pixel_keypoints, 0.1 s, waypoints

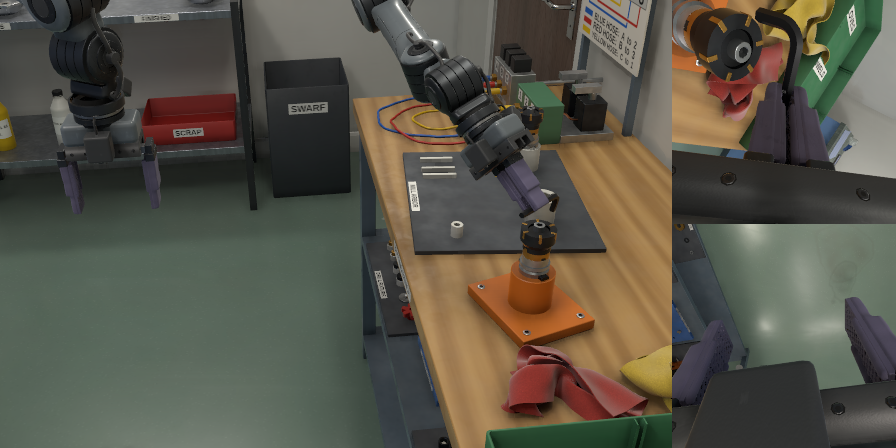R -303 -34 1055, 3 85 52, -99 8 -7, 94. L 284 -31 1098, 53 84 -14, 43 -41 -81, 7. Base. Camera 764, -3 -85 -52

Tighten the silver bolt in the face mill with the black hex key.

R265342500 L637380491687479493678488488 B500500500
